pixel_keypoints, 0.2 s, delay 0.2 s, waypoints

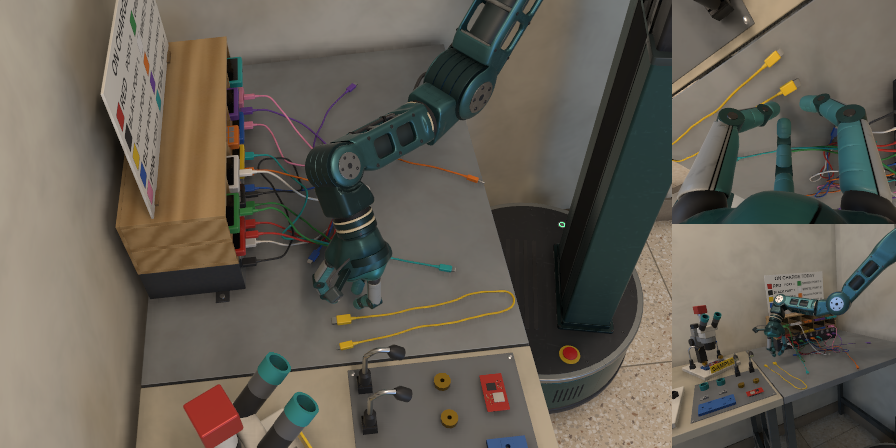R 28 112 1180, -5 63 77, -59 -65 49, 23, tips 0 -15 153, 26 15 153, -13 7 153. Base. Camera 1058, -6 -62 -78

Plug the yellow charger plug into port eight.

R522541505523621506509597504t500500499i500500500m500500500 B500500500
